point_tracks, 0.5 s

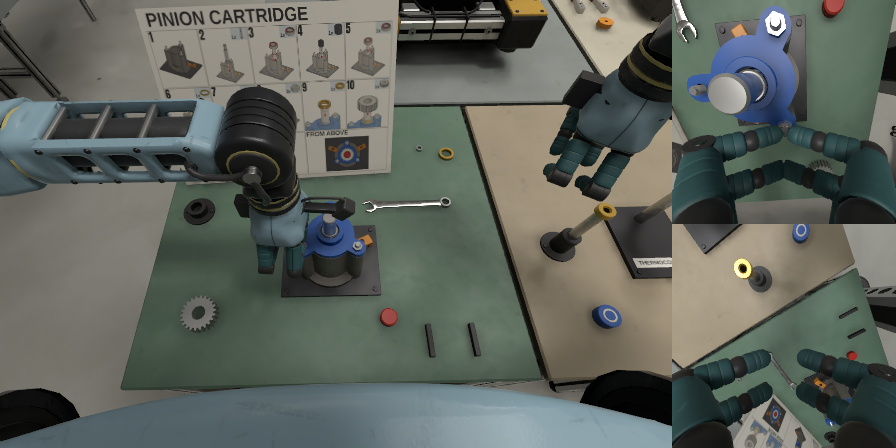R 286 -64 413, 0 49 87, -49 76 -43, 22, tips 19 -19 109, 19 19 109, -19 19 109, -19 -19 109. L -69 34 483, 0 50 87, -7 86 -50, 3, tips 19 10 109, 19 -9 109, -19 -5 106, -19 5 107. Base. Camera 543, 0 -49 -87
0: (637.9, 92.7, 0.308)
1: (563.8, 161.0, 0.422)
2: (557.5, 183.8, 0.404)
3: (0.019, -0.019, 0.109)
4: (0.019, 0.019, 0.109)
5: (-0.019, 0.019, 0.109)
6: (-0.019, -0.019, 0.109)
10: (275.6, 201.2, 0.379)
11: (287.7, 253.3, 0.478)
12: (289.8, 239.4, 0.489)
13: (0.019, 0.010, 0.109)
14: (0.019, -0.009, 0.109)
15: (-0.019, -0.005, 0.106)
16: (-0.019, 0.005, 0.107)
base: (0.000, 0.000, 0.000)

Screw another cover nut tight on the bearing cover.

0: (638.4, 92.8, 0.308)
1: (564.0, 161.2, 0.421)
2: (557.8, 183.8, 0.404)
10: (278.3, 196.9, 0.383)
11: (286.9, 247.7, 0.483)
12: (294.3, 236.9, 0.491)
13: (0.019, -0.002, 0.099)
14: (0.019, 0.009, 0.093)
15: (-0.019, 0.009, 0.094)
16: (-0.019, -0.009, 0.093)
